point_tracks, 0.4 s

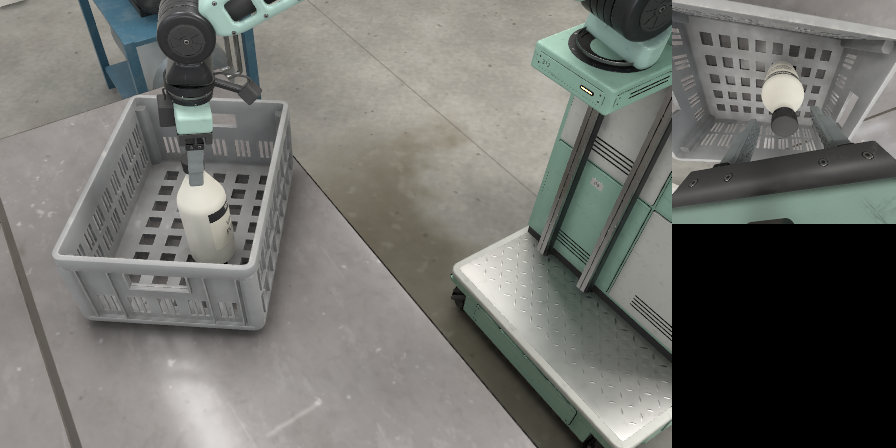R -220 -97 937, -13 70 71, 27 71 -65, 72. Camera 853, -1 -67 -74
0: (189.0, 93.4, 0.852)
1: (188.4, 141.0, 0.967)
2: (195.6, 179.4, 0.907)

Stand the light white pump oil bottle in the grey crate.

0: (187.6, 52.7, 0.807)
1: (187.1, 107.7, 0.922)
2: (194.5, 145.8, 0.862)
